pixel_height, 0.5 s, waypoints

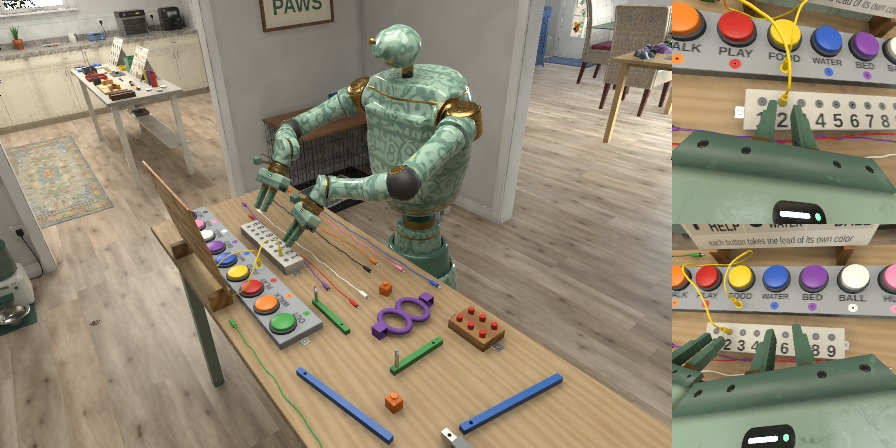R -292 688 1319, -45 77 -46, -76 -6 65, 24. L -200 754 1201, -63 72 -29, -42 0 91, 21. Base. Camera 836, -3 50 86, 100 6 0

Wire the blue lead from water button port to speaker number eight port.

R272201138531480496500 L308230122494516476503 B500500500
